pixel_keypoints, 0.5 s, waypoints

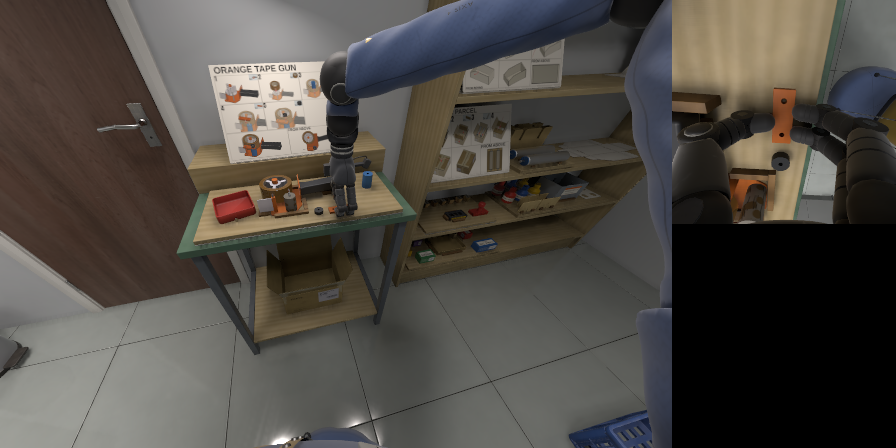R 15 -50 704, 0 75 66, 25 64 -73, 18, tips 0 -22 159, 15 18 160, -15 18 160. Base. Camera 451, 0 -75 -66

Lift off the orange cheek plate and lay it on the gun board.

R503411456499456474505471462t500492500i500509500m500509500 B500500500
